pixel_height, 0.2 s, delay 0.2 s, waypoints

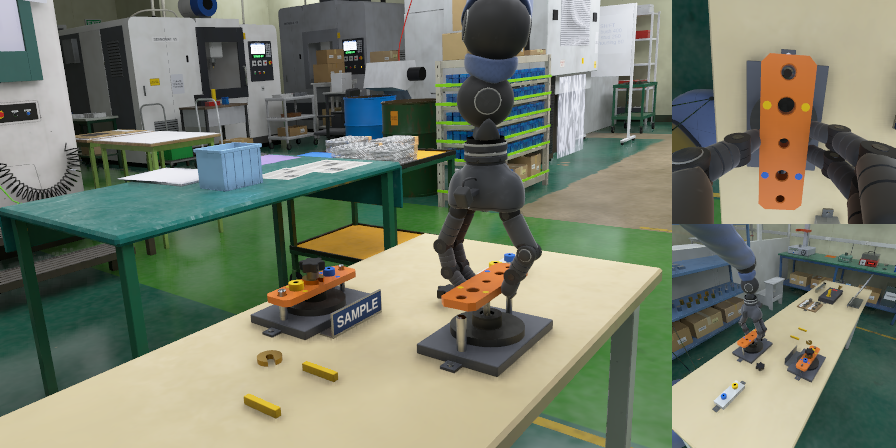R 205 318 865, 1 100 0, -76 1 65, 48, tips 0 -36 176, 15 35 178, -15 35 178. Base. Camera 417, -1 25 97, 100 6 0

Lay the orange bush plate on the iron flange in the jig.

R486281095500500500485t500529490i500478494m500477494 B500500500
